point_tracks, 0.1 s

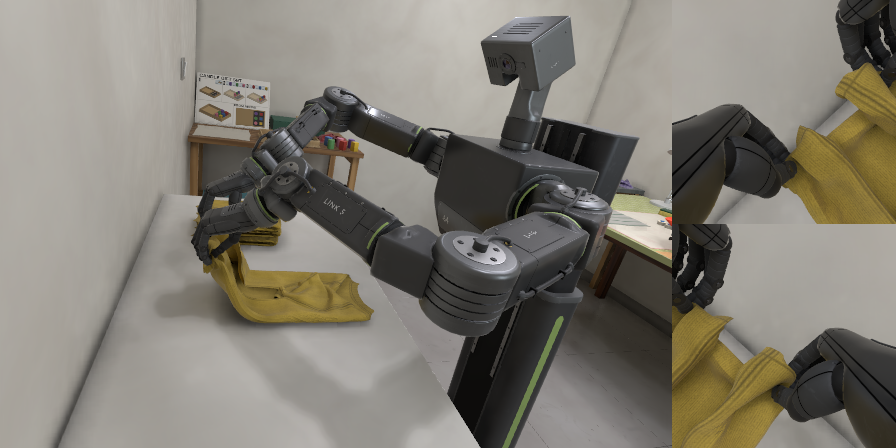R -238 3 804, -28 94 19, -86 -16 -49, 0, tips 13 40 101, 14 51 105, 3 48 105, -10 44 102, -24 45 92. L -209 52 695, -35 83 43, 94 29 19, 0, tips 14 -40 101, 13 -51 106, 4 -48 105, -11 -43 102, -24 -45 92. Base. Camera 472, 15 -92 -37
0: (229.3, 165.9, 0.781)
1: (220.3, 225.2, 0.809)
2: (210.2, 223.6, 0.799)
3: (0.013, 0.040, 0.101)
4: (0.014, 0.051, 0.105)
5: (0.003, 0.048, 0.105)
6: (-0.010, 0.044, 0.102)
7: (-0.024, 0.045, 0.092)
10: (229.6, 192.7, 0.643)
11: (218.9, 254.6, 0.697)
12: (207.3, 251.4, 0.693)
13: (0.014, -0.040, 0.101)
14: (0.013, -0.051, 0.106)
15: (0.004, -0.048, 0.105)
16: (-0.011, -0.043, 0.102)
17: (-0.024, -0.045, 0.092)
base: (0.000, 0.000, 0.000)

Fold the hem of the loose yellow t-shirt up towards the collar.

0: (232.1, 164.3, 0.782)
1: (222.6, 223.5, 0.808)
2: (212.6, 221.8, 0.799)
3: (0.017, 0.060, 0.089)
4: (0.016, 0.033, 0.098)
5: (0.004, 0.040, 0.101)
7: (-0.023, 0.046, 0.092)
10: (232.7, 191.0, 0.643)
11: (221.3, 253.0, 0.697)
12: (209.8, 249.7, 0.693)
13: (0.016, -0.060, 0.089)
14: (0.017, -0.031, 0.097)
15: (0.004, -0.039, 0.101)
16: (-0.011, -0.044, 0.102)
17: (-0.024, -0.044, 0.092)
